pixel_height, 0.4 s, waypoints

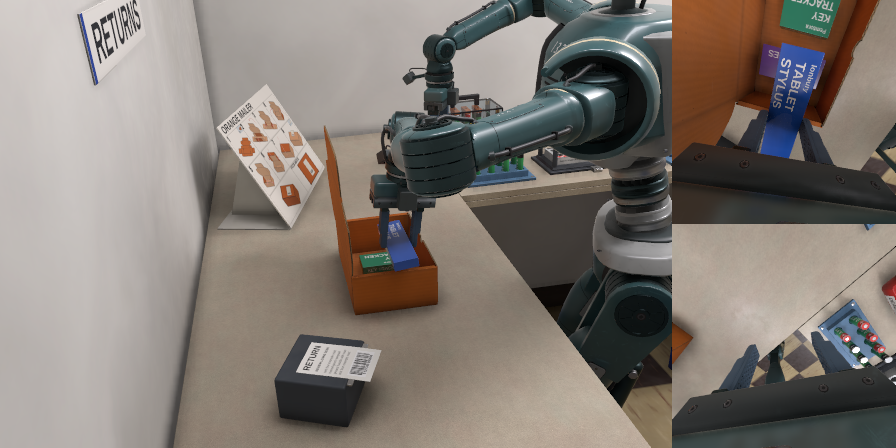R 218 505 1559, -1 100 0, 40 0 91, 73. L 71 541 1063, -12 99 -1, 98 12 12, 45. Base. Camera 681, -3 43 90, 100 8 0

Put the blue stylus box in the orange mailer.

R438133177500500500500 L384223128500502501495 B500500500
